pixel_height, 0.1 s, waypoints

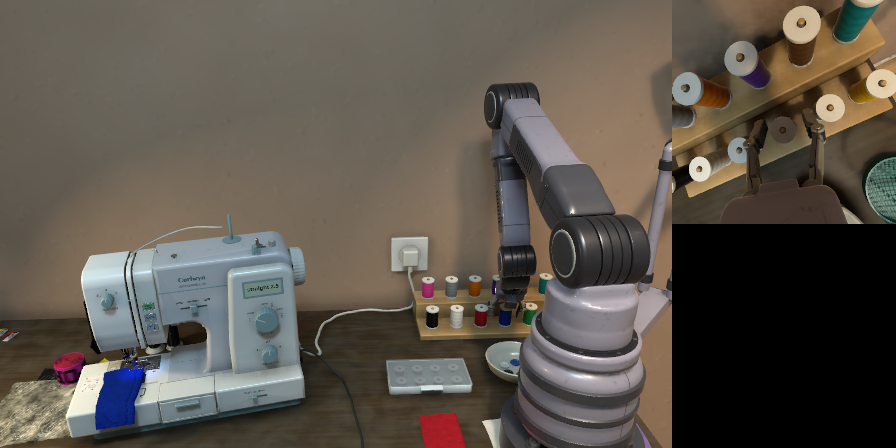R 341 609 1007, 11 85 52, 98 0 -22, 46. Camera 652, -1 36 93, 100 4 0

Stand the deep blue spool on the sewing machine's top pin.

R504314034500500500494
